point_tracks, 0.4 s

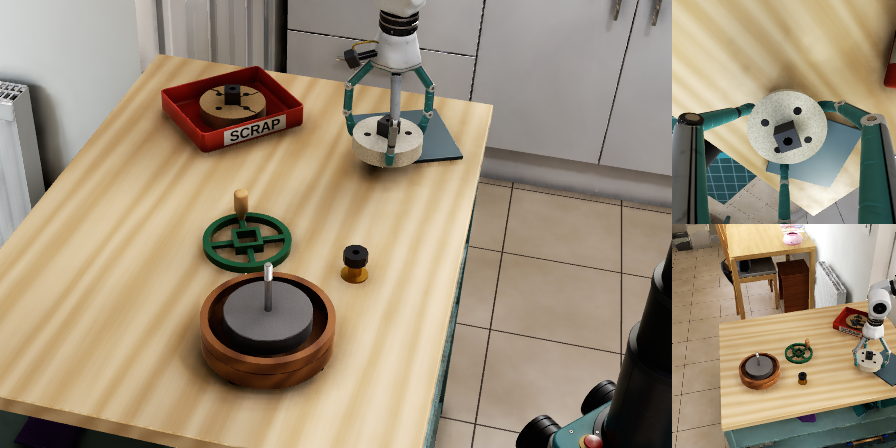R 84 -137 1642, -5 80 60, -2 -60 80, 107, tips 0 -54 198, 53 32 200, -55 33 199. Base. Camera 932, 4 -80 -60
0: (392.5, 75.3, 1.569)
1: (388.8, 161.4, 1.591)
2: (384.0, 119.7, 1.692)
3: (0.000, -0.054, 0.198)
4: (0.053, 0.032, 0.200)
5: (-0.055, 0.033, 0.199)
base: (0.000, 0.000, 0.000)

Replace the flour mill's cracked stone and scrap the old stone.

0: (364.0, 76.5, 1.428)
1: (353.2, 167.5, 1.456)
2: (363.9, 128.0, 1.545)
3: (0.000, -0.015, 0.192)
4: (0.000, 0.001, 0.188)
5: (-0.001, 0.001, 0.188)
